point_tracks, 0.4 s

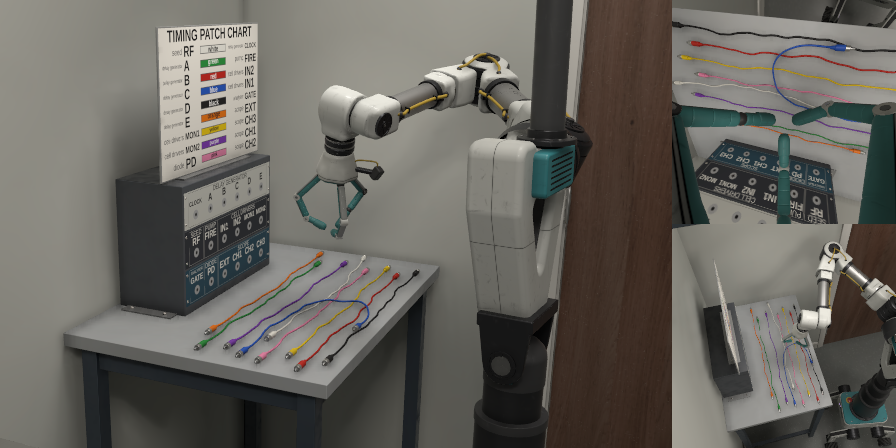R -11 32 1795, -8 87 48, -71 28 -64, 23, tips 0 -18 167, 15 9 167, -15 9 167. Base. Camera 656, 2 -97 -26
0: (334.6, 186.8, 1.737)
1: (337.1, 235.1, 1.809)
2: (322.3, 241.2, 1.781)
3: (0.000, -0.018, 0.167)
4: (0.015, 0.009, 0.167)
5: (-0.015, 0.009, 0.167)
base: (0.000, 0.000, 0.000)

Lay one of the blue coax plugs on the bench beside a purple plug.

0: (343.7, 211.8, 1.729)
1: (354.0, 264.0, 1.782)
2: (334.2, 267.0, 1.771)
4: (0.016, 0.009, 0.167)
5: (-0.016, 0.009, 0.167)
